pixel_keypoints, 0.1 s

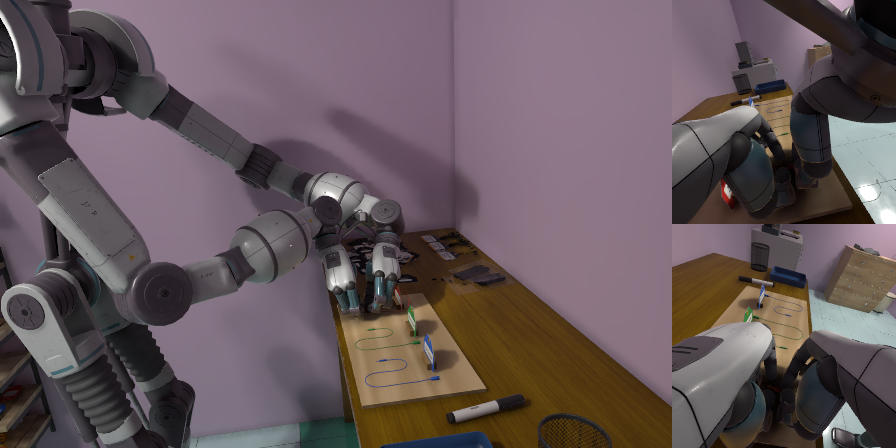R 55 211 1123, 36 87 34, -7 39 -92, 0, tips 22 47 133, 28 66 136, 9 56 79. L 84 207 1123, -26 96 4, -21 -9 97, 4, tips 24 -41 133, 27 -76 135, 9 -54 93. Base. Camera 535, -8 -96 -28

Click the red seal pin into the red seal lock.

R503566499521625499521632499t502508495i501494497m500500500 L546556501532625504536630497t500500500i500500500m500500500 B500500500
